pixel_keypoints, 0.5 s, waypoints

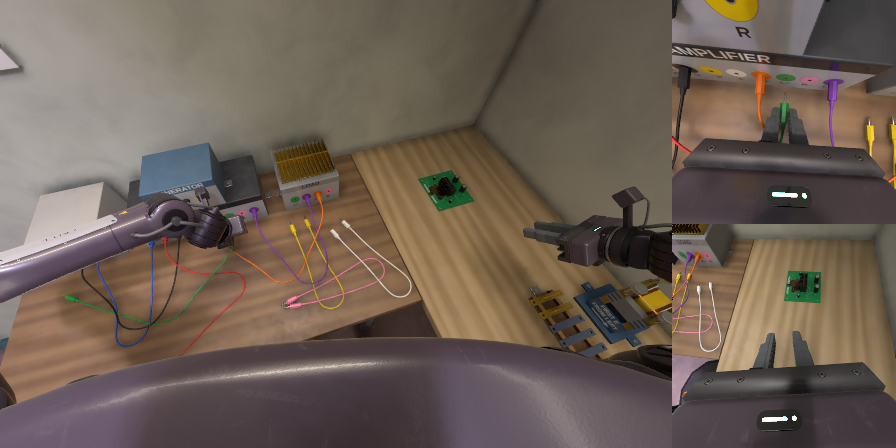R 435 13 568, -34 -17 93, 88 -41 25, 24. L -296 20 736, -15 5 99, 95 -27 16, 12. Base. Camera 1477, 0 -53 -85

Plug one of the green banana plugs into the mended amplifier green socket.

R769527500690514500704501500 L383504508399506505391508508 B500501500
